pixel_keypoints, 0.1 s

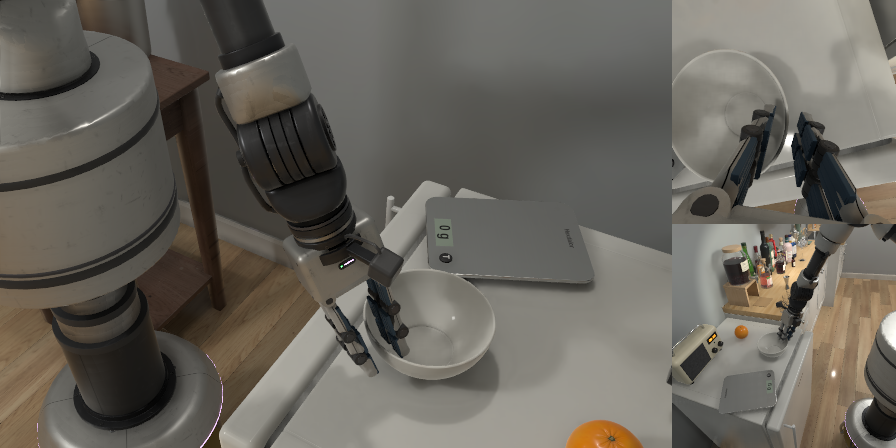R 43 129 703, 33 79 52, -85 49 -20, 28. Camera 610, 0 -77 -64

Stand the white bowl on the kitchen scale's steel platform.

R501551501546666496530681504
